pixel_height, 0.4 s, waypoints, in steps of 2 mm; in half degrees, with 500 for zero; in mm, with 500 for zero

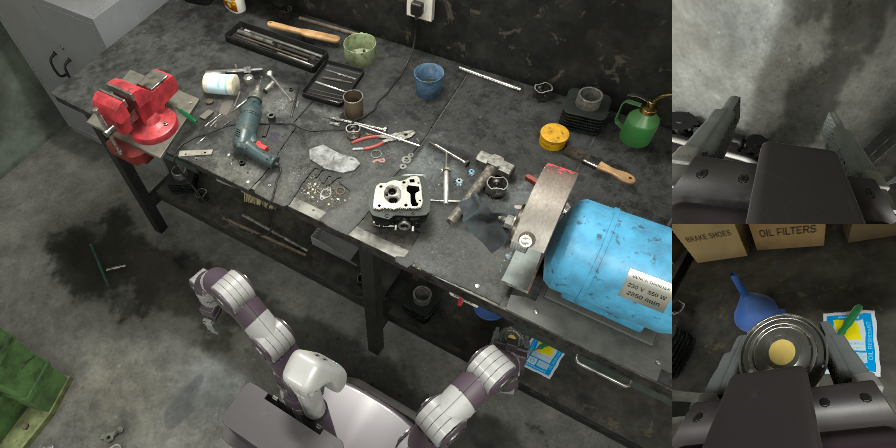R 398 1608 706, 31 53 79, 93 1 -37, 78. L -505 1599 807, 0 100 0, 36 0 93, 94. Camera 1763, -7 81 58, 100 8 0

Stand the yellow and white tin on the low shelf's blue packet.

R542349046501497499490 L222316082
